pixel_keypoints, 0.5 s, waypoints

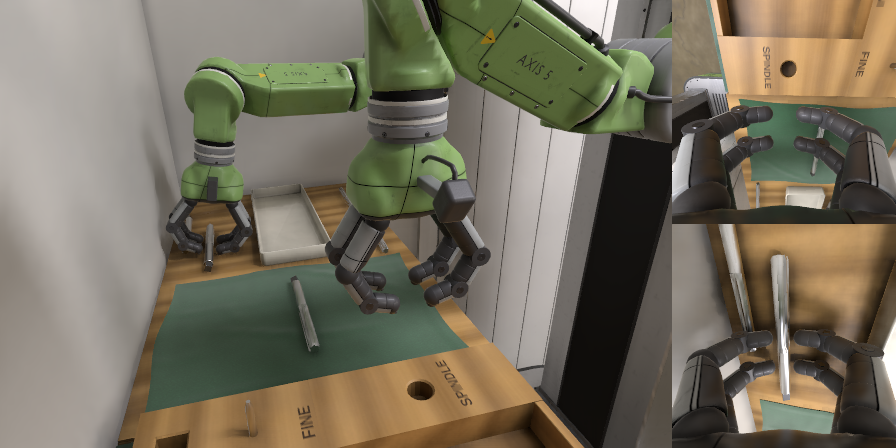R -208 42 712, -15 92 35, 96 6 27, 20, tips 18 -18 131, 18 18 131, -18 18 131, -18 -18 131. L 62 67 393, 5 91 40, -97 13 -18, 22, tips 18 19 131, 18 -19 130, -18 -19 130, -18 19 130. Base. Camera 314, -5 -92 -40

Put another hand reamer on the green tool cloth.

R377432500365536502383538498t500506500i500494500m500494500r500506500 L569419500543616499591602501t500500500i500499500m500499500r500501500 B500500500
